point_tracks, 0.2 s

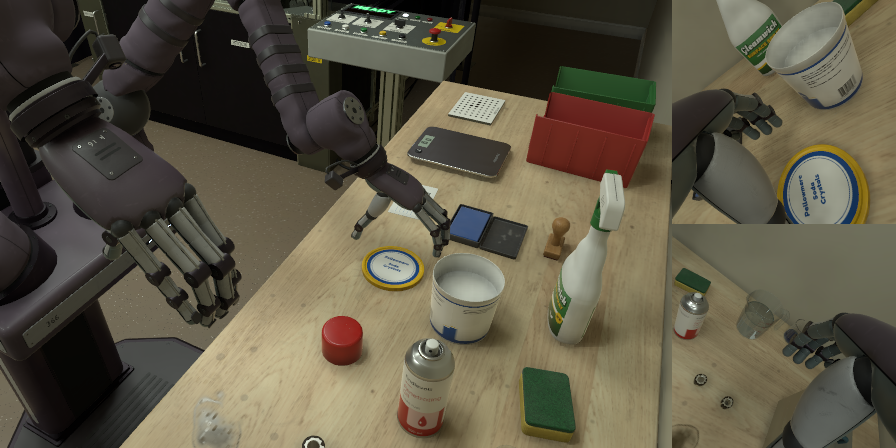R -156 44 499, 0 79 62, 89 29 -36, 114, tips 15 -24 137, 21 109 141, 4 109 141, -13 110 136, -28 111 118. L 107 34 974, 2 79 62, -95 -17 25, 114, tips 15 31 134, 21 -116 137, 4 -116 137, -13 -117 132, -29 -118 114. Camera 692, 0 -79 -62
0: (135.7, 158.0, 0.425)
1: (110.5, 248.5, 0.523)
2: (224.5, 295.0, 0.475)
3: (0.015, -0.024, 0.137)
4: (0.021, 0.109, 0.141)
5: (0.004, 0.109, 0.141)
6: (-0.013, 0.110, 0.136)
7: (-0.028, 0.111, 0.118)
10: (398.1, 186.3, 0.900)
11: (358.7, 235.4, 0.991)
12: (432.3, 248.5, 0.957)
13: (0.015, 0.031, 0.134)
14: (0.021, -0.116, 0.137)
15: (0.004, -0.116, 0.137)
16: (-0.013, -0.117, 0.132)
17: (-0.029, -0.118, 0.114)

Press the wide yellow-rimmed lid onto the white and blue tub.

0: (136.1, 158.1, 0.425)
1: (110.9, 248.6, 0.523)
2: (224.8, 295.1, 0.475)
10: (396.3, 207.1, 0.927)
11: (358.1, 253.1, 1.018)
12: (429.6, 266.5, 0.984)
